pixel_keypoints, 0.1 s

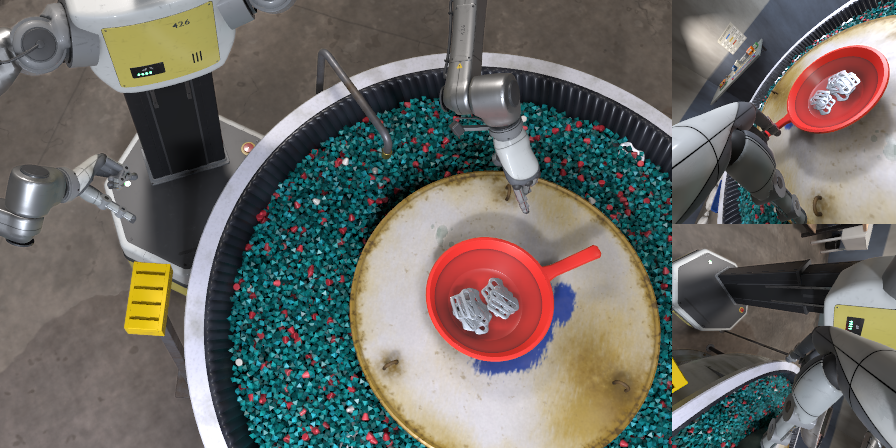R -410 -56 1703, 72 39 57, -9 -77 64, 71, tips 9 -10 133, 17 108 136, 6 47 80, -11 43 71. L 353 -81 1744, 10 30 95, -47 -83 31, 74, tips 9 10 133, 16 -112 134, 7 -47 80, -11 -43 71. Base. Camera 1885, 5 -37 -93

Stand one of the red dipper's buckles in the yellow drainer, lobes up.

R240422500293487499296434501t500500500i500505498m501500501r500500500 L677411500660417499683469501t500500500i501500501m500500500r500500500 B543500471
